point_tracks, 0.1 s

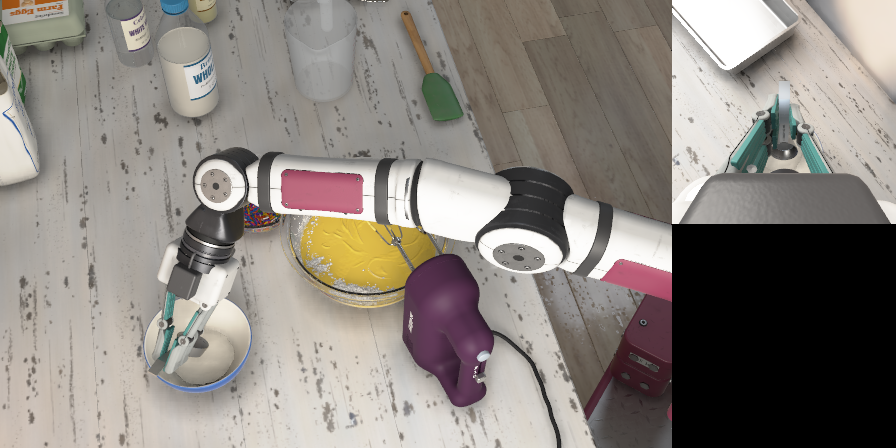R -211 162 1291, -34 87 34, -89 -42 19, 12. Camera 1293, -3 -58 -81
0: (197.3, 269.3, 1.250)
1: (180.0, 355.7, 1.288)
2: (158.7, 344.5, 1.294)

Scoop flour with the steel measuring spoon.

0: (200.0, 269.5, 1.277)
1: (171.4, 356.0, 1.298)
2: (158.4, 348.7, 1.302)
